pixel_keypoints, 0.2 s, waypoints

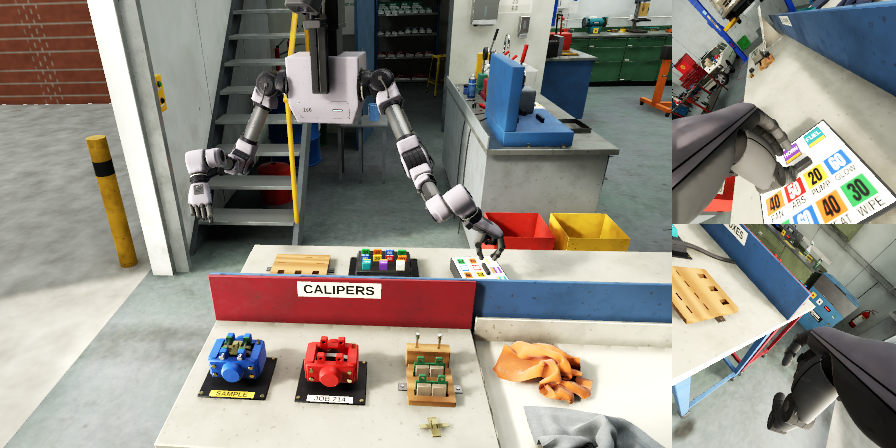R -455 -11 1696, 3 89 45, 22 43 -88, 24, tips 16 20 108, 23 73 110, 5 43 74, -11 40 66, -27 38 60. L 482 102 1500, 3 89 45, -100 3 0, 23, tips 15 -28 124, 22 -66 125, 5 -66 125, -11 -40 66, -27 -38 60. Base. Camera 884, -3 -89 -45

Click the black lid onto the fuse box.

R368448500373489503373499497t500499501i500500500m500500500r500500499l500500500 L654499504641550504657548504t500500500i500500500m500500500r500500500l500500500 B500500500
